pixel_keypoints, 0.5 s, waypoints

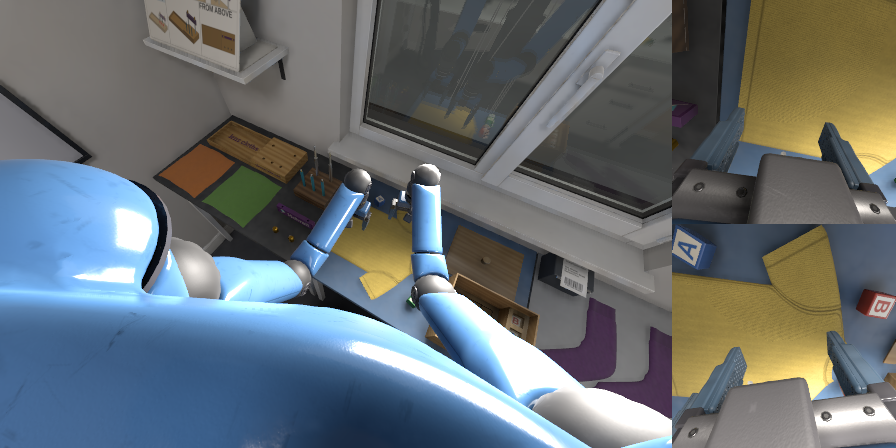R 253 -24 829, 0 48 88, 97 20 -11, 92. L 62 -12 831, 0 48 88, 89 40 -22, 85. Base. Camera 826, 0 -48 -88

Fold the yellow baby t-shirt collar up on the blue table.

R579459525556488514581487529 L519460532529490537504485519 B500500500
